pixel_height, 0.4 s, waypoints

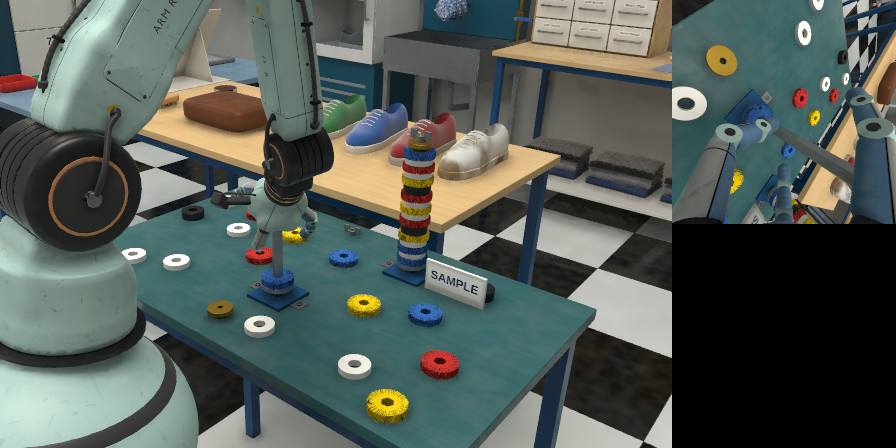R -109 474 1016, -25 75 61, 34 -52 79, 94, tips 0 -15 147, 71 41 147, -59 34 146. Base. Camera 612, 1 41 91, 100 -2 0

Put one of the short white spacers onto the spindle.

R254161246500492502499t500500500i500500500m500500500 B500500500
